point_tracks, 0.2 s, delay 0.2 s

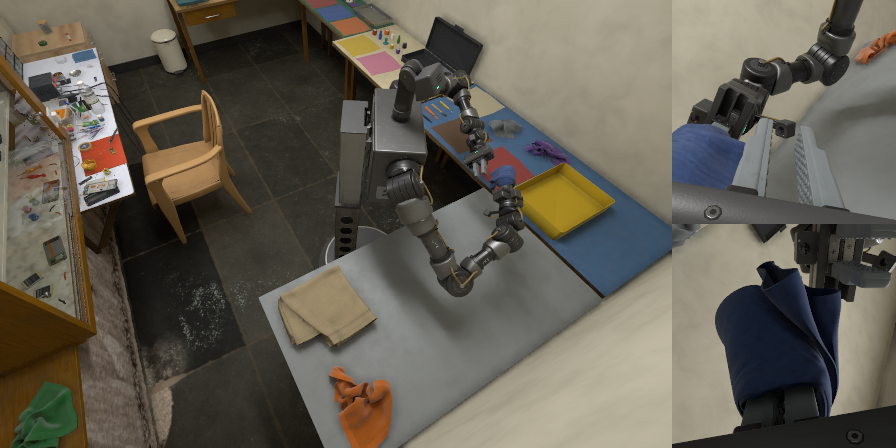R 680 -179 1291, 19 -85 49, -88 -36 -29, 4. L 593 -207 1328, -18 82 -55, -64 33 70, 19. Base. Camera 2038, 1 -56 -83
0: (507.4, 202.9, 1.232)
1: (507.5, 179.4, 1.294)
2: (503.1, 177.0, 1.287)
10: (477.6, 152.2, 1.394)
11: (474.9, 174.6, 1.342)
12: (483.9, 170.5, 1.314)
base: (0.000, 0.000, 0.000)

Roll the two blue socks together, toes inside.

10: (477.1, 151.9, 1.394)
11: (474.3, 174.2, 1.342)
12: (483.4, 170.0, 1.315)
